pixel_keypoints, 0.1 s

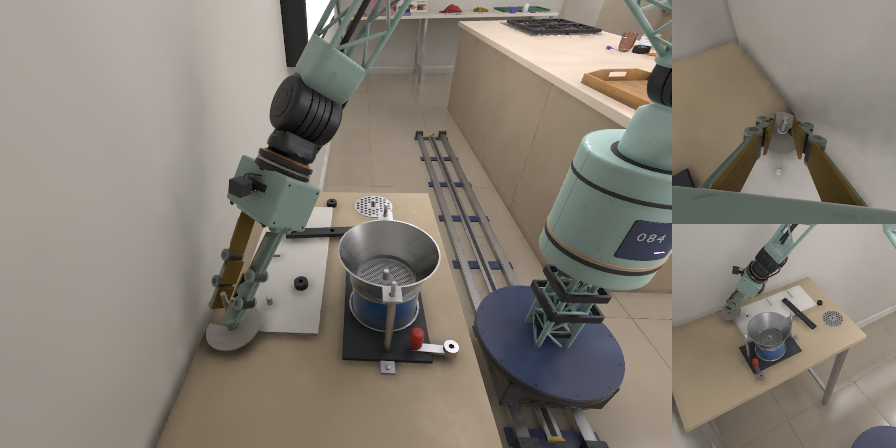R -181 133 577, -40 90 16, -70 -41 58, 34. Camera 527, -2 -80 -60

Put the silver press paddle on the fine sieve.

R418522501401629500384603500
